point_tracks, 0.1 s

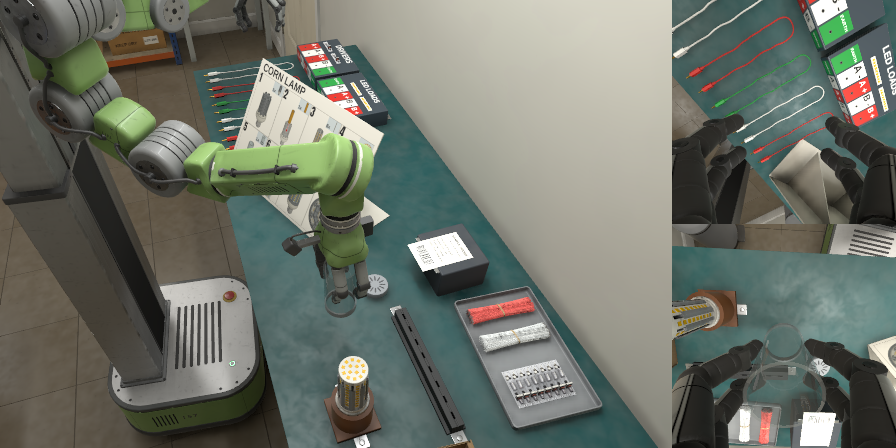R 8 98 859, 1 69 72, -37 -67 64, 38, tips 19 -27 146, 18 27 146, -18 27 146, -18 -27 146. L -201 -550 1391, 10 73 68, 97 8 -23, 80, tips 18 48 147, 18 -48 147, -18 -48 147, -18 48 147. Base. Camera 1656, -1 -69 -72
0: (339.4, 232.8, 0.772)
1: (346.2, 293.4, 0.841)
2: (333.3, 268.1, 0.878)
3: (0.019, -0.027, 0.146)
4: (0.018, 0.027, 0.146)
5: (-0.018, 0.027, 0.146)
6: (-0.018, -0.027, 0.146)
10: (252.9, -22.9, 1.310)
11: (279.1, 23.1, 1.380)
12: (245.0, 23.4, 1.402)
13: (0.018, 0.048, 0.147)
14: (0.018, -0.048, 0.147)
15: (-0.018, -0.048, 0.147)
16: (-0.018, 0.048, 0.147)
base: (0.000, 0.000, 0.000)

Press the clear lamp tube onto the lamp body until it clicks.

0: (345.0, 246.3, 0.706)
1: (349.8, 307.4, 0.779)
2: (339.1, 286.4, 0.807)
3: (0.018, -0.001, 0.135)
4: (0.018, -0.012, 0.128)
5: (-0.018, -0.012, 0.128)
6: (-0.018, 0.012, 0.127)
10: (252.9, -22.9, 1.309)
11: (279.2, 23.1, 1.379)
12: (245.1, 23.4, 1.402)
13: (0.018, 0.049, 0.147)
